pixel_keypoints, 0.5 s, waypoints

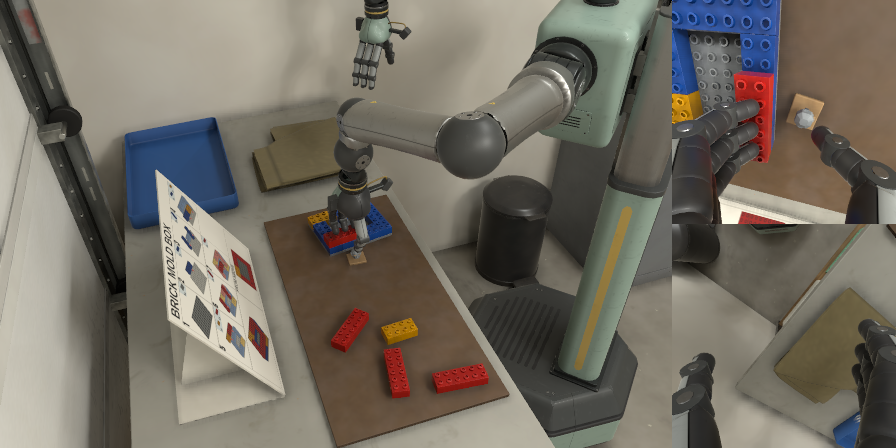R 109 -405 1592, 6 77 64, -52 57 -64, 126, tips 0 -75 145, 23 74 147, 0 74 147, -23 74 147. L 34 25 1338, 0 70 71, 42 65 -64, 49, tips 0 35 145, 23 -31 146, 0 -32 147, -23 -31 146. Base. Camera 938, -6 -77 -64

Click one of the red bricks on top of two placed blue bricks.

R539202500 L516447485524528479509496485t500500500i500498501m500499501r500497501 B500500500
